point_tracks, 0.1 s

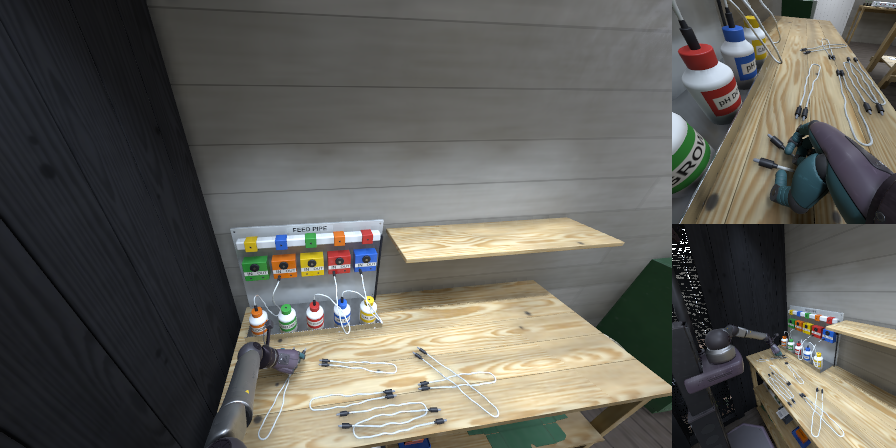R -180 535 907, -9 52 85, 99 15 1, 13, tips 17 27 107, 18 67 108, 6 44 75, -10 40 66, -21 40 60. Base. Camera 928, 0 -88 -47
0: (287.7, 354.4, 0.805)
1: (286.4, 354.5, 0.907)
2: (294.5, 355.6, 0.908)
3: (0.017, 0.027, 0.107)
4: (0.018, 0.067, 0.108)
5: (0.006, 0.044, 0.075)
6: (-0.010, 0.040, 0.066)
7: (-0.021, 0.040, 0.060)
base: (0.000, 0.000, 0.000)

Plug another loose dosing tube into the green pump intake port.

0: (282.6, 355.5, 0.801)
1: (285.5, 354.9, 0.906)
2: (293.6, 355.5, 0.904)
4: (0.017, 0.067, 0.108)
